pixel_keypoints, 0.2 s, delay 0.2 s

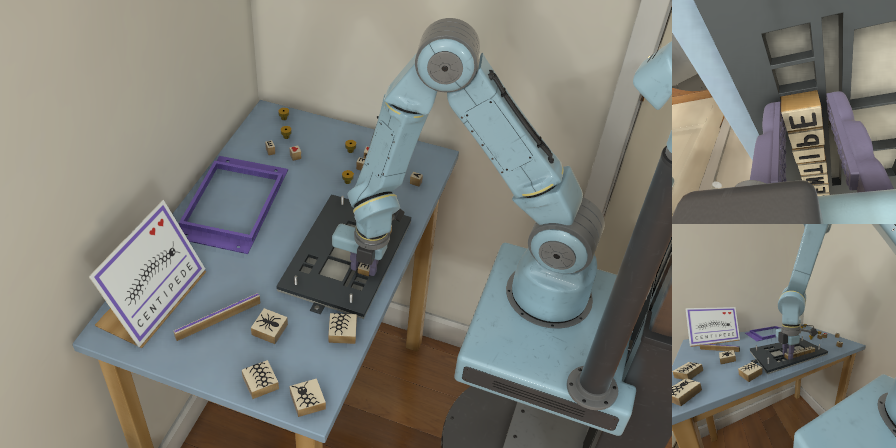R 70 90 1723, 0 69 72, -93 -27 26, 28. Base. Camera 1331, 0 -70 -72

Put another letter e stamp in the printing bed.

R536496494543563495524554494
